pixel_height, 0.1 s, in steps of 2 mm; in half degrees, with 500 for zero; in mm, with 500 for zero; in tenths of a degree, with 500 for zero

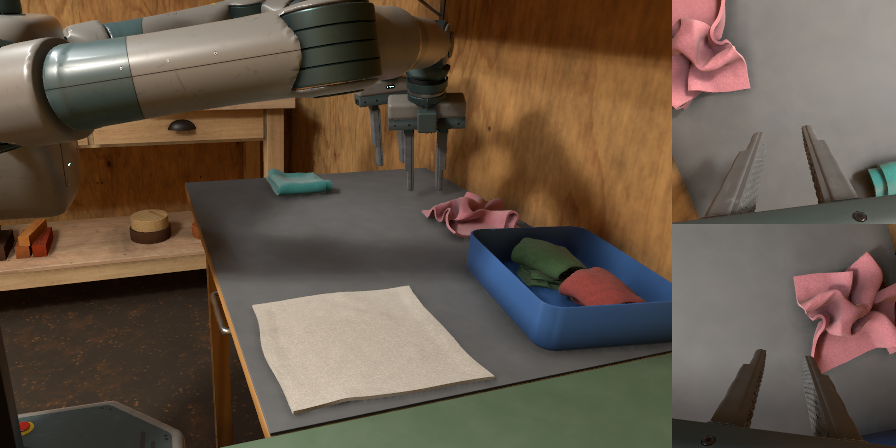R 173 299 1025, 10 96 25, 99 -8 -10, 40. L 126 295 1190, 12 99 3, -97 13 -20, 40. Base. Camera 1203, 1 35 94, 100 -3 0

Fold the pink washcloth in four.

R440190447502486495503 L411168447501502499497 B500500500
